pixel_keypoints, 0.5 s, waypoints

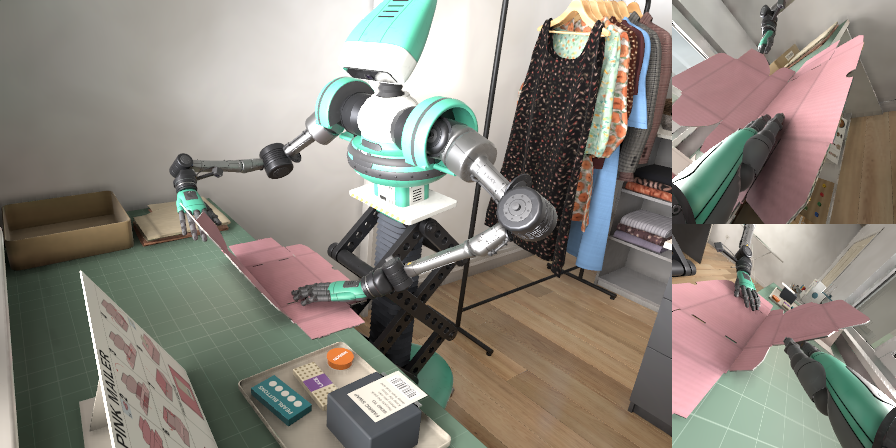R -383 37 1443, 5 97 22, 44 17 -88, 29, tips 55 104 74, 26 143 97, 5 153 102, -18 144 97, -40 123 85. L -11 236 1311, -33 84 44, 92 39 -6, 33, tips 55 -104 74, 26 -147 93, 4 -158 96, -19 -147 91, -39 -123 82. Base. Camera 1440, 3 -92 -39

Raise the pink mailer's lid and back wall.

R388433506386485522394496522t500500500i502502497m500500500r500500501l500500500 L512586503504646501492638502t499500500i500513514m499517518r500504507l499501504
